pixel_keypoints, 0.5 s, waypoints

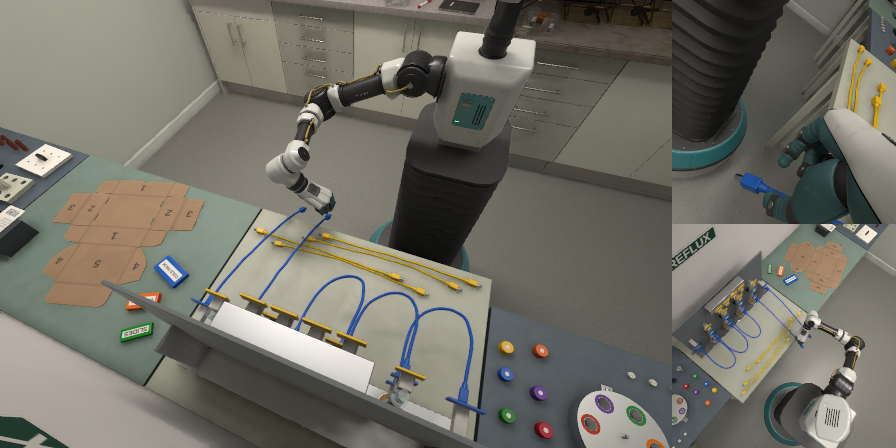R -43 -59 1048, 8 47 88, 95 23 -21, 15, tips 15 26 124, 15 68 125, 7 44 74, -10 41 66, -21 39 60. Base. Camera 1679, -4 -57 -82

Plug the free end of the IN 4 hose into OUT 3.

R484455549485480546496485540t500500500i500500500m500500499r500500500l500500500 B500500500
